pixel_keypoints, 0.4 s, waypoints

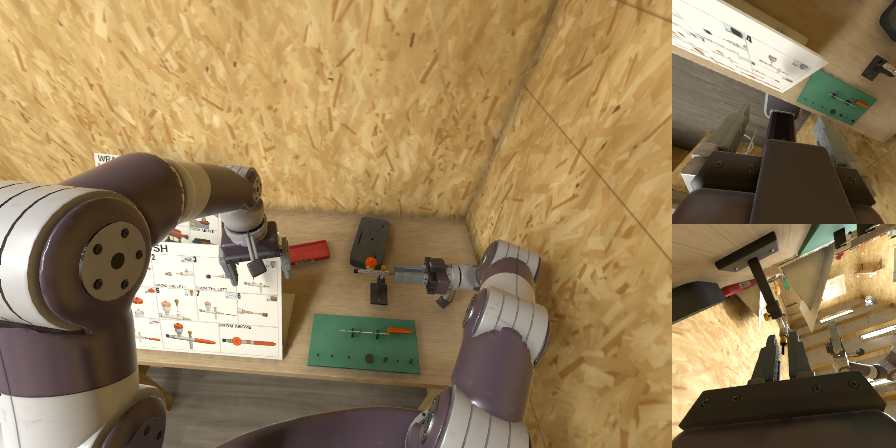R 170 133 843, -100 -5 6, -8 57 -82, 17. L -152 100 629, 0 70 72, 99 -12 12, 94. Base. Camera 813, 0 -69 -72

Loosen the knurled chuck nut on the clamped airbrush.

R606576501561568493562576509 L413513500453566500396578500 B500500500
